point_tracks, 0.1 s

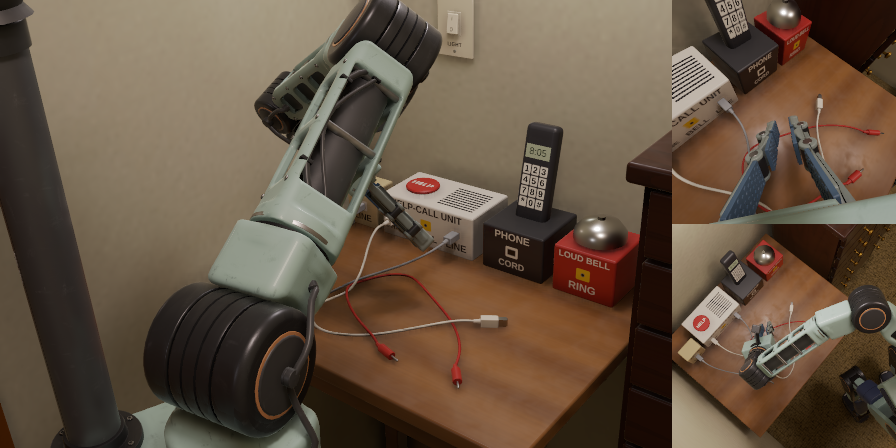R 121 16 1260, 69 67 27, 19 19 -96, 18. Camera 707, -7 -89 -46
0: (361.2, 179.2, 1.228)
1: (411.9, 231.4, 1.278)
2: (419.2, 236.3, 1.241)

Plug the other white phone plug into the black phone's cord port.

0: (375.7, 189.9, 1.226)
1: (427.6, 247.0, 1.260)
2: (431.6, 251.2, 1.223)
